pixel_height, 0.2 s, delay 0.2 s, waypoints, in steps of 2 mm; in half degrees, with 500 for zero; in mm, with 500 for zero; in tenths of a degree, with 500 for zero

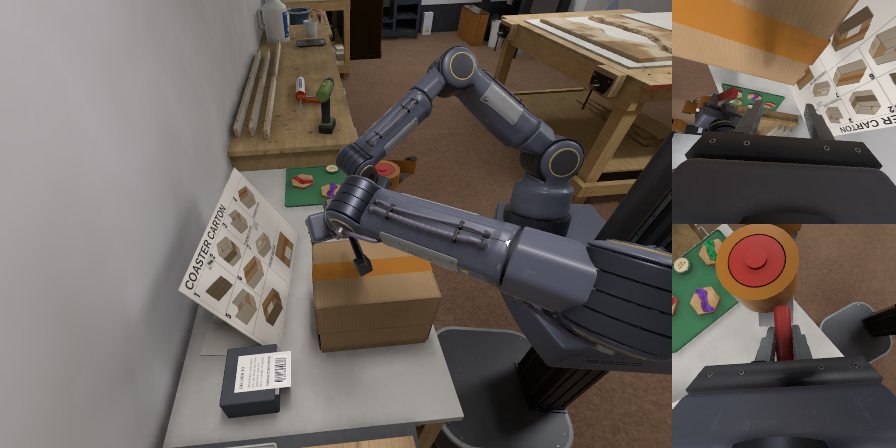R 100 589 762, 30 80 51, 86 0 -51, 22. L -27 483 501, -21 79 58, -94 0 -34, 60. Base. Camera 1591, -2 68 74, 100 3 0

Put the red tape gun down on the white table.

R360219453495497501478 L329231554500500499500 B499501501
